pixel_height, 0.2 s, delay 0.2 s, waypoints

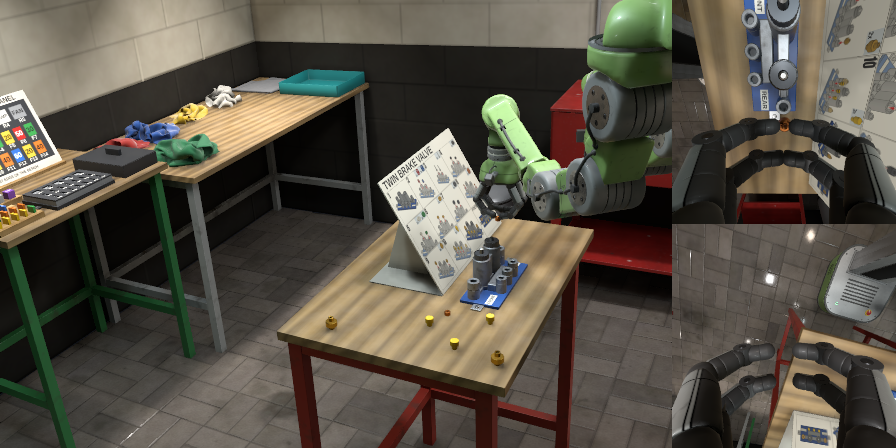R 618 756 1831, 0 100 0, -23 0 -97, 16, tips 19 -16 131, 18 16 131, -18 16 131, -18 -17 131. L 331 753 1639, 0 100 -1, -86 0 52, 7, tips 19 12 131, 18 -12 131, -18 -6 130, -18 6 130. Base. Camera 882, -4 41 91, 100 9 0

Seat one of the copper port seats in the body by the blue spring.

R594178127500500499500t500500500i500500500m500501500r500500500 L500238067502498499493t500495498i500507496m500504498r500496498 B500500500
